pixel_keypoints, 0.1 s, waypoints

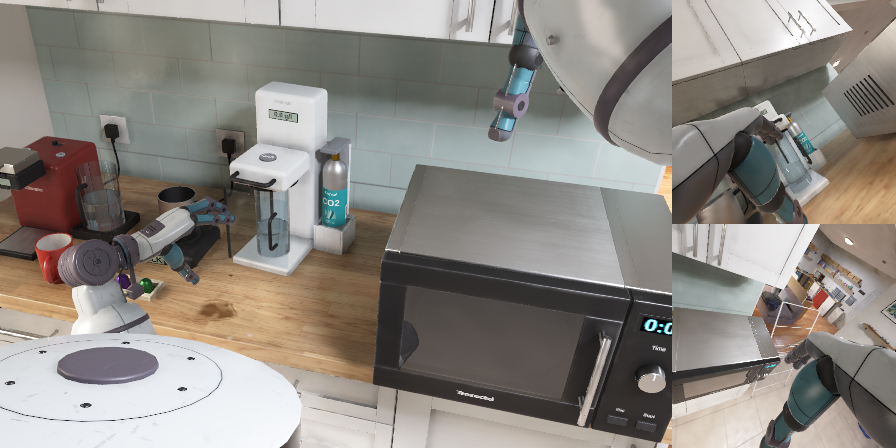R 217 -110 597, -2 87 50, 86 -24 44, 119, tips 21 -14 152, 30 130 154, 6 130 155. L -258 47 1243, 49 32 81, -47 88 -6, 119, tips 21 14 151, 30 -130 154, 6 -131 155. Camera 822, 2 -87 -50

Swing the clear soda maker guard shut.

R746143500 L332505498357577498389488499i500500500m500499500
